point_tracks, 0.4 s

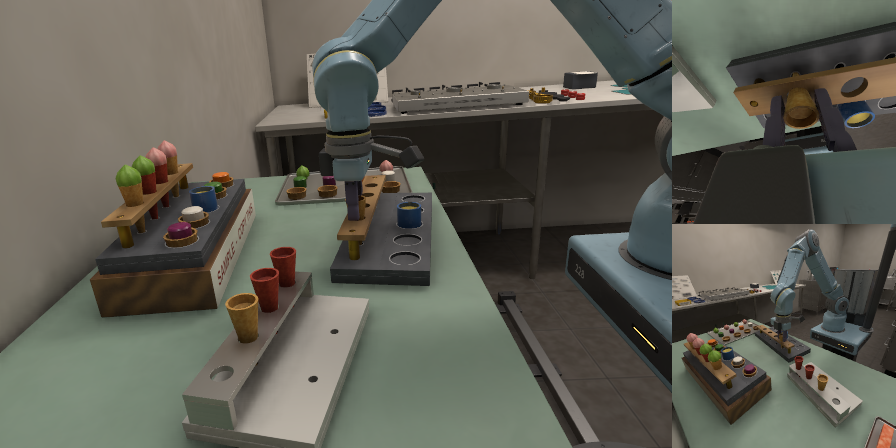R 27 -20 698, 8 93 36, 19 -37 91, 31. Base. Camera 1186, -8 -93 -37
0: (347.4, 130.1, 0.655)
1: (350.1, 215.8, 0.675)
2: (355.4, 204.3, 0.721)
base: (0.000, 0.000, 0.000)

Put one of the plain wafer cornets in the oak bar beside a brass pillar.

0: (347.5, 130.8, 0.655)
1: (349.6, 217.6, 0.671)
2: (355.9, 204.0, 0.725)
